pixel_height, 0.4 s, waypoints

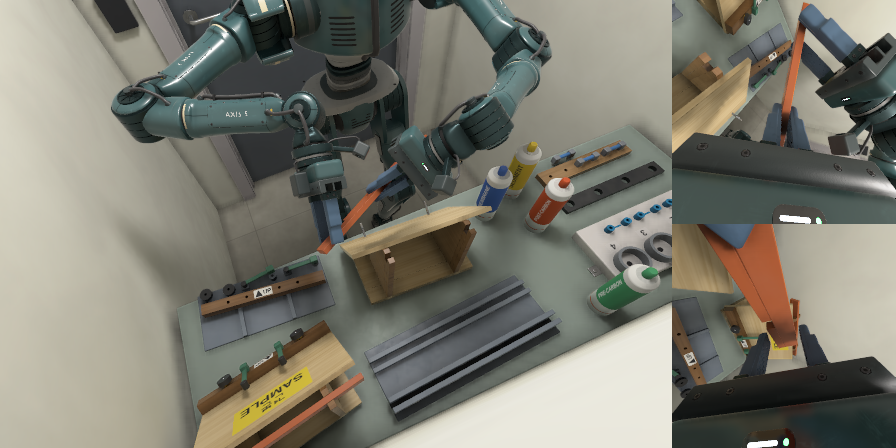R -62 540 300, 15 58 -80, 48 -75 -46, 42. L 21 536 385, -77 64 -7, -59 -66 46, 9. Base. Camera 842, -8 86 51, 100 10 0

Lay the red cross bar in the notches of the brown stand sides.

R322218316501501501496 L377190307499501499491 B500500500
